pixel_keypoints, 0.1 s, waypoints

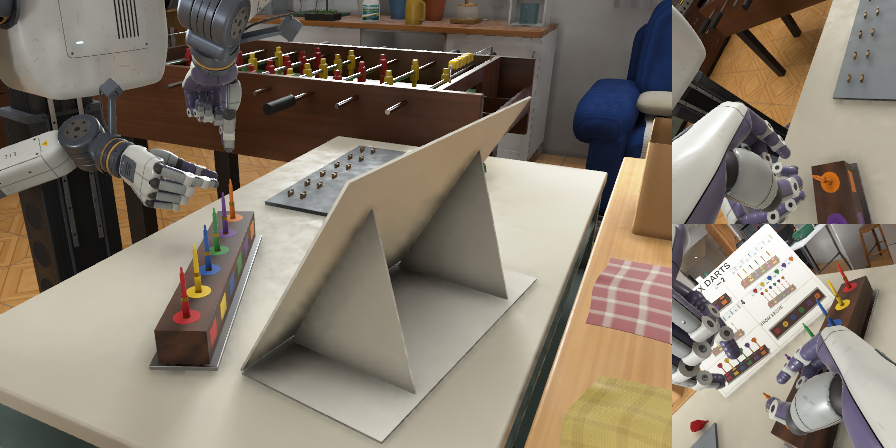R -197 -70 993, 95 18 27, 19 39 -90, 7, tips 16 31 124, 15 63 126, 7 43 74, -10 40 66, -22 39 59. L -167 -130 977, 1 92 39, 29 37 -88, 10, tips 15 -29 124, 15 -65 125, 6 -43 74, -10 -40 66, -22 -39 59. Base. Camera 448, 0 -92 -40

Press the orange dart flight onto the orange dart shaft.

R294408501373427502373437498t500500500i500500500m500500499r500500500l500500500 L385254500392377498389368502t500500500i500500500m501500499r500500500l500500500 B500500500
